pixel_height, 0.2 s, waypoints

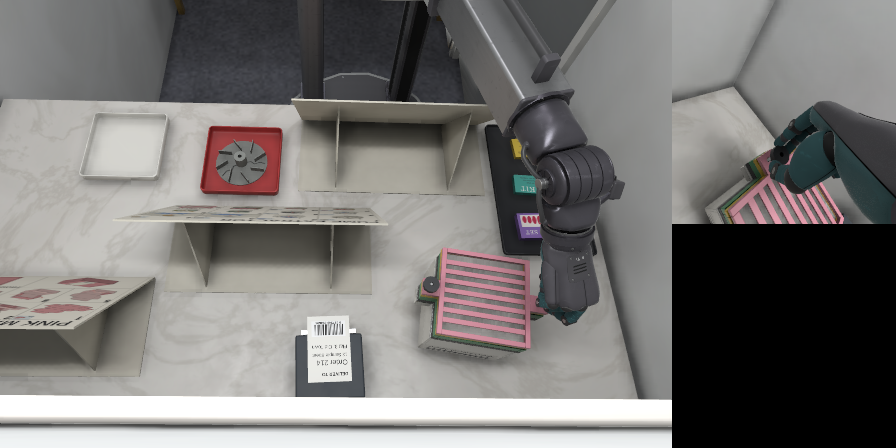R 359 693 181, -1 100 0, 30 0 -95, 18, tips 16 31 122, 23 64 123, 6 66 122, -8 29 64, -17 31 56. Base. Camera 902, 2 92 40, 100 -3 0

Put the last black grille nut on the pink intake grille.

R550296204500500500485t501512496i499493499m501494498r500500499l501500501
